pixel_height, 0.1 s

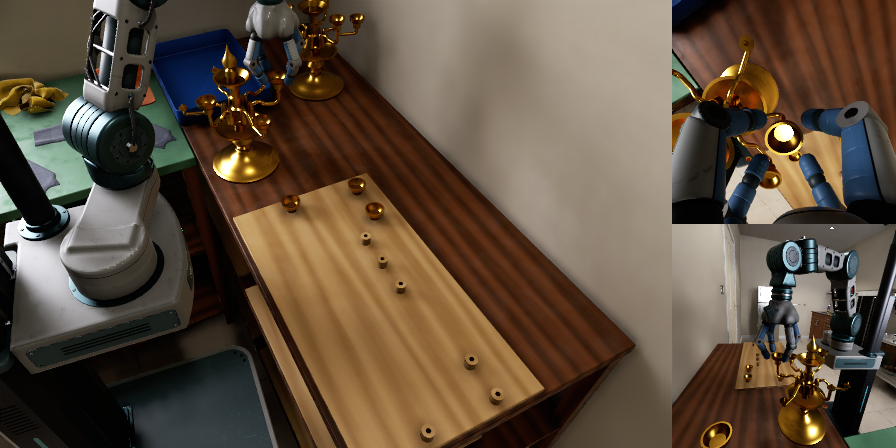R -137 597 1049, -1 100 -1, 69 -1 -72, 58, tips 0 -38 157, 38 0 157, 0 39 158, -38 0 157. Base. Camera 853, -1 72 69, 100 1 0

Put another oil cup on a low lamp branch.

R278063279500504500501t500500499i500500500m500500500r500500500 B500500500
